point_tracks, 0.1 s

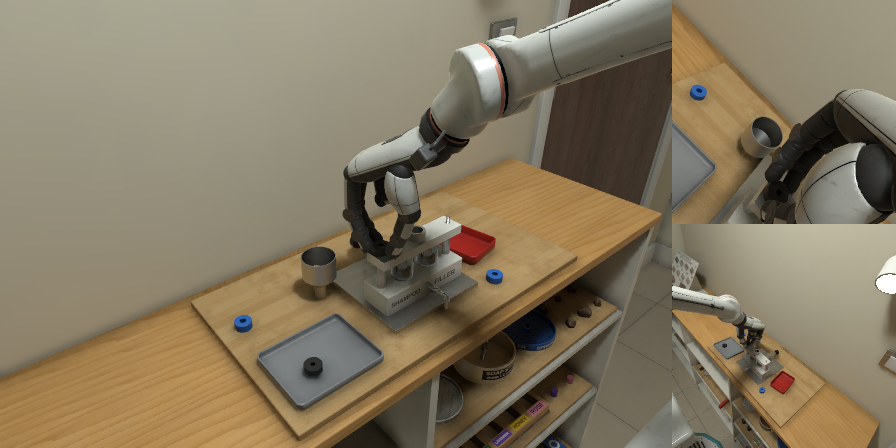R 68 26 777, 5 85 53, -77 -31 56, 17, tips 22 46 176, 33 84 178, 9 85 178, -14 62 79, -31 59 72. Base. Camera 577, -4 -85 -52
0: (380.5, 168.0, 0.714)
1: (390.7, 244.4, 0.766)
2: (370.4, 236.3, 0.787)
3: (0.022, 0.046, 0.176)
4: (0.033, 0.084, 0.178)
5: (0.009, 0.085, 0.178)
6: (-0.014, 0.062, 0.079)
7: (-0.031, 0.059, 0.072)
base: (0.000, 0.000, 0.000)

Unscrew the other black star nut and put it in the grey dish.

0: (381.2, 168.2, 0.714)
1: (387.4, 242.8, 0.771)
2: (373.9, 238.8, 0.782)
3: (0.022, 0.064, 0.170)
4: (0.032, 0.075, 0.175)
5: (0.008, 0.074, 0.174)
